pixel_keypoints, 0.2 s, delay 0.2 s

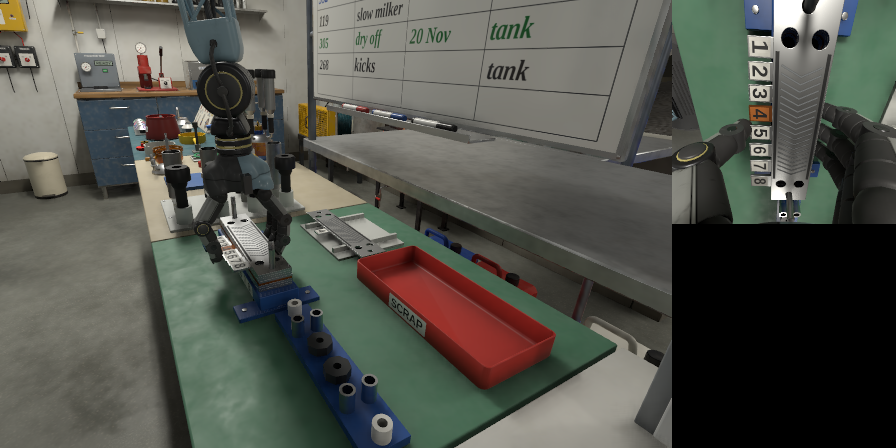R -171 39 708, 0 91 41, 88 -20 44, 82, tips 0 -55 176, 30 51 178, 0 51 178, -30 51 178. Base. Camera 380, 1 -92 -40

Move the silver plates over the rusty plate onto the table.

R401415483384517488431502480t500536493i500480497m500480497r500479497 B500500500
